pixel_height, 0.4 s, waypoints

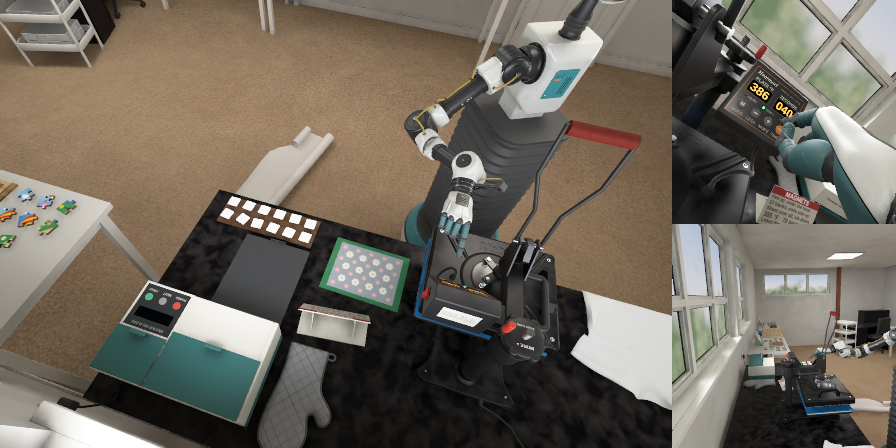R 359 812 499, -17 83 -53, -25 -56 -79, 0, tips 33 78 95, 29 106 124, 6 40 64, -10 37 59, -22 38 54. Base. Camera 1124, 4 83 56, 100 -4 0

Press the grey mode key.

R451242311500500500500t500500500i501504498m500500500r500500500l500500500 B503524509
